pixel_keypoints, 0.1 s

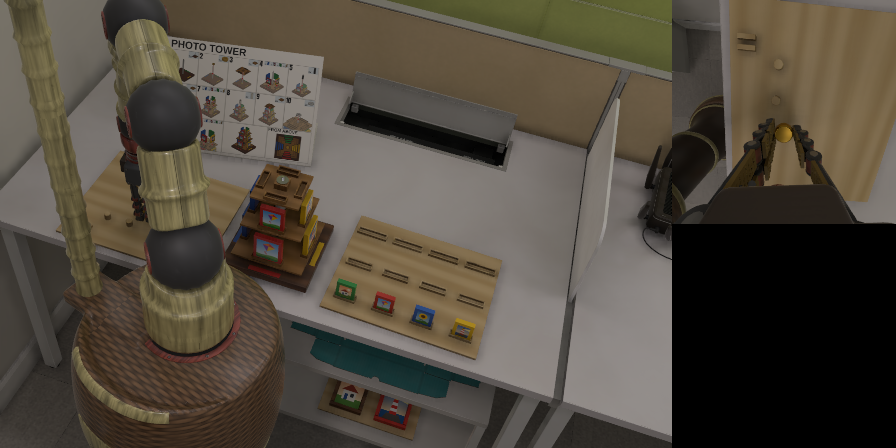R -461 -36 1880, -9 68 73, 18 -71 68, 28. Base. Camera 1454, 9 -68 -73

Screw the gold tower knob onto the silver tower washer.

R318404480320467482323451479
